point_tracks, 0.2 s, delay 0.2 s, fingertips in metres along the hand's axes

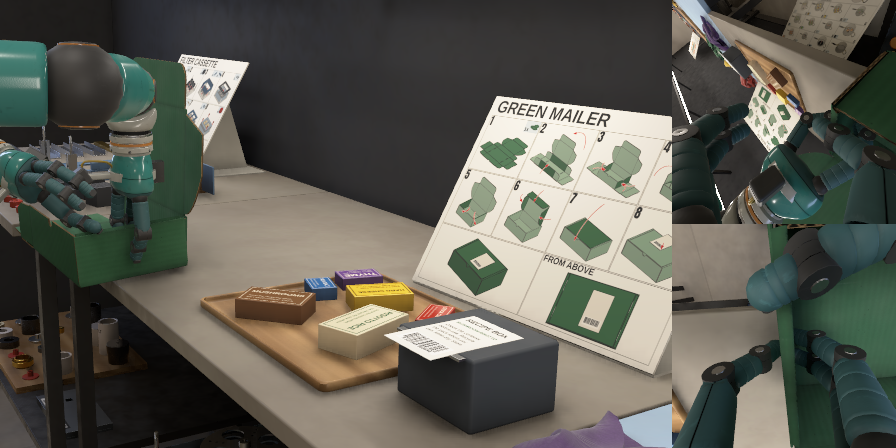R -295 40 1328, -4 96 27, -51 -25 83, 3, tips 0 -9 143, 12 12 146, -12 12 146. L -342 -16 1252, 86 46 -22, -3 49 87, 63, tips 0 38 143, 12 -43 145, -12 -43 146. Base. Camera 385, 1 -97 -23
0: (131.1, 170.1, 1.296)
1: (135.7, 252.7, 1.318)
2: (130.5, 248.4, 1.338)
3 thumb: (0.000, -0.009, 0.143)
4 index: (0.012, 0.012, 0.146)
5 middle: (-0.012, 0.012, 0.146)
10: (17.8, 173.0, 1.279)
11: (92.2, 226.4, 1.288)
12: (79.9, 196.1, 1.216)
13 thumb: (0.000, 0.038, 0.143)
14 index: (0.012, -0.043, 0.145)
15 middle: (-0.012, -0.043, 0.146)
base: (0.000, 0.000, 0.000)

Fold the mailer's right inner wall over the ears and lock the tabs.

0: (129.5, 174.5, 1.312)
1: (136.7, 257.1, 1.323)
2: (132.1, 254.9, 1.341)
3 thumb: (0.000, 0.010, 0.133)
4 index: (0.012, -0.004, 0.139)
5 middle: (-0.012, -0.005, 0.139)
10: (22.4, 186.6, 1.291)
11: (97.2, 248.2, 1.318)
12: (81.6, 202.4, 1.210)
13 thumb: (0.000, 0.081, 0.137)
